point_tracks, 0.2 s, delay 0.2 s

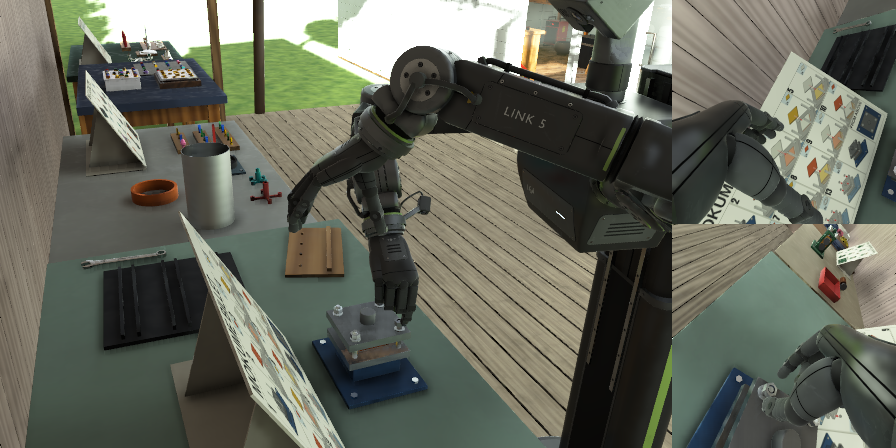R 96 131 909, 0 90 43, 24 41 -88, 13, tips 13 21 105, 13 58 105, 5 37 62, -8 34 56, -18 33 50. L 4 -2 730, 0 91 42, 98 9 -18, 81, tips 13 10 103, 18 -89 104, 3 -90 105, -11 -90 102, -24 -88 86. Base. Camera 619, 0 -91 -42
0: (403.3, 239.0, 0.857)
1: (395.5, 304.8, 0.923)
2: (402.8, 316.9, 0.894)
3: (0.013, 0.021, 0.105)
4: (0.013, 0.058, 0.105)
5: (0.005, 0.037, 0.062)
6: (-0.008, 0.034, 0.056)
7: (-0.018, 0.033, 0.050)
10: (339.2, 123.6, 0.679)
11: (380.4, 224.7, 0.721)
12: (298.1, 217.6, 0.739)
13: (0.013, 0.010, 0.103)
14: (0.018, -0.089, 0.104)
15: (0.003, -0.090, 0.105)
16: (-0.011, -0.090, 0.102)
17: (-0.024, -0.088, 0.086)
base: (0.000, 0.000, 0.000)

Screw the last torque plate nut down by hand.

0: (403.1, 247.3, 0.862)
1: (395.4, 312.2, 0.928)
2: (402.7, 324.5, 0.899)
4: (0.012, 0.057, 0.105)
5: (0.005, 0.037, 0.063)
